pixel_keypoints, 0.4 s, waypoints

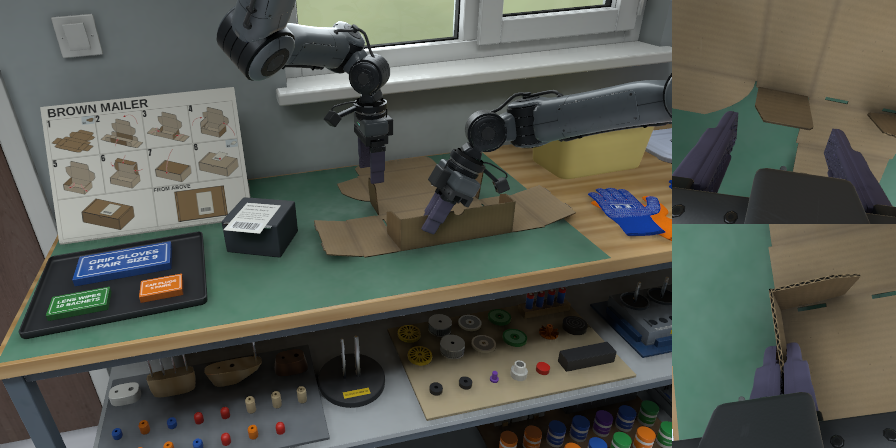R 183 1 1047, -44 83 34, -22 -47 85, 7. L 78 -120 1171, 5 87 49, 23 47 -85, 80. Base. Camera 1376, -6 -87 -49

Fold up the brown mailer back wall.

R622426503593508505589501499 L533345504541437504528410504 B500500500
